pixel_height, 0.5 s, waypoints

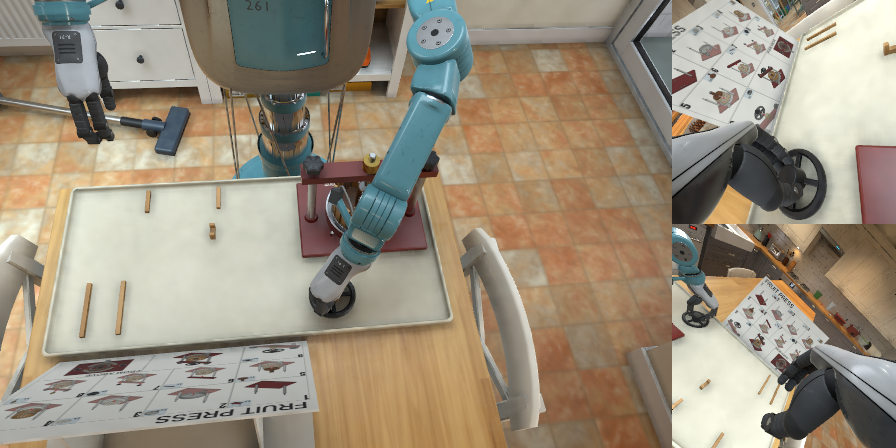R -306 571 481, 0 100 0, 10 0 -100, 44, tips 15 17 124, 21 76 125, 4 77 125. L 44 825 311, 9 99 11, 62 -14 77, 22, tips 15 -26 124, 21 -63 125, 4 -63 125. Base. Camera 860, 6 88 48, 100 -6 0

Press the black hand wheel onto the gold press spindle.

R106117288500500500501t500499500i500500500 L330291034500500500485t502478493i499515495m500506497 B500500500
